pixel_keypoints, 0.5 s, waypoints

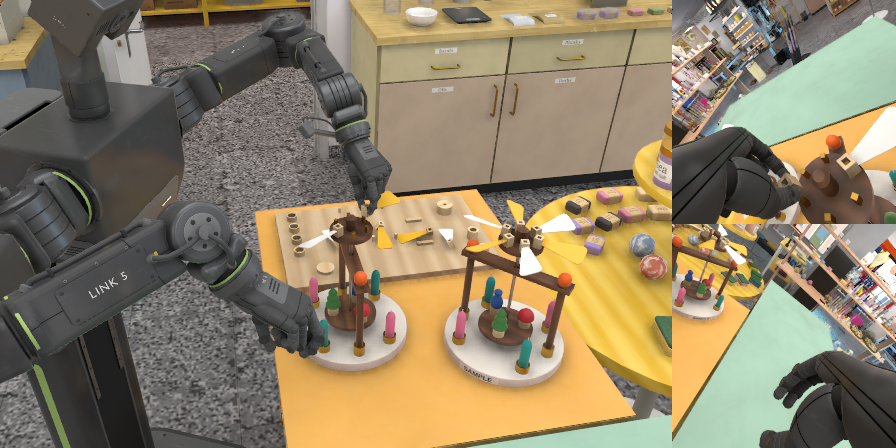R -61 152 808, 0 83 55, 100 5 -8, 30, tips 12 18 104, 20 61 105, 6 60 105, -8 34 55, -18 33 50. L 51 -35 1167, -2 86 51, -61 -41 68, 0, tips 14 -36 104, 13 -58 105, 5 -38 53, -9 -36 47, -18 -35 42. Base. Camera 909, -1 -83 -56

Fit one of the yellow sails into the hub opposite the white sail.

R447565500430677500473680500t500500500i500499500m500500500r500500499l501500499 L536386496522464508529475505t502487495i502517495m500501501r500500500l500500500 B500500500
